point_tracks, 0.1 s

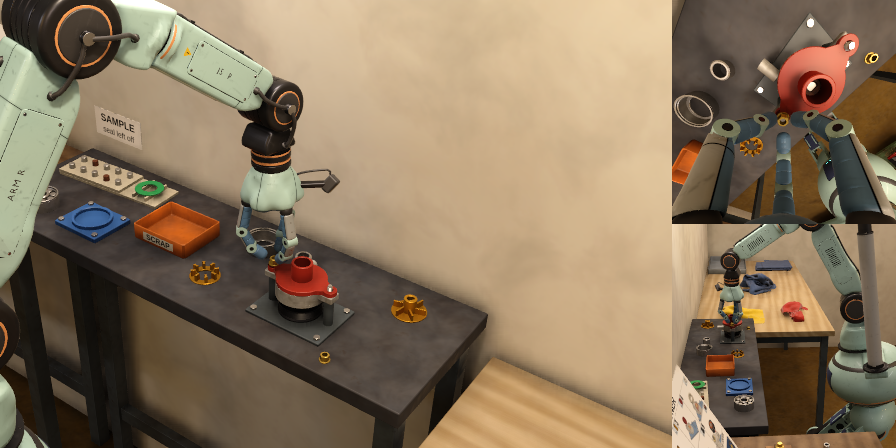R -98 42 1353, -1 87 50, -41 45 -79, 20, tips 0 -18 147, 15 9 147, -16 9 146. Base. Camera 855, 5 -85 -53
0: (270.9, 181.6, 1.293)
1: (278.9, 243.4, 1.369)
2: (267.1, 255.4, 1.337)
3: (0.000, -0.018, 0.147)
4: (0.015, 0.009, 0.147)
5: (-0.016, 0.009, 0.146)
base: (0.000, 0.000, 0.000)

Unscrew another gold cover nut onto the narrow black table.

0: (270.5, 187.4, 1.298)
1: (278.8, 250.2, 1.369)
2: (266.7, 259.0, 1.346)
3: (0.000, -0.013, 0.147)
4: (0.011, 0.007, 0.147)
5: (-0.012, 0.008, 0.147)
